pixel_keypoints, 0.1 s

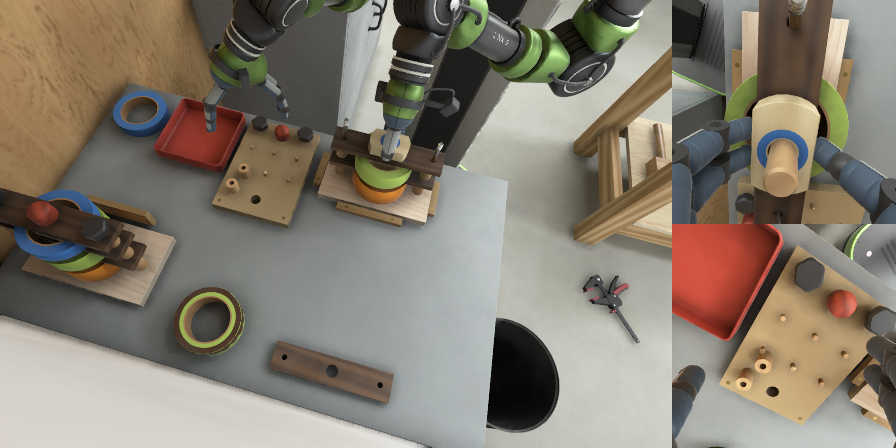R -166 -202 709, -8 46 88, 93 -29 24, 120, tips 0 -69 146, 12 68 147, -12 68 147. L 99 -148 682, -3 39 92, -28 88 -38, 38, tips 0 27 144, 12 -28 146, -12 -28 146. Base. Camera 1521, 6 -42 -91

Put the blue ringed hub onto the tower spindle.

R402259500374351500447327500t500500500i500500500m500500500 L566308501551391505556363496t500481495i500517495m500517495 B500500500
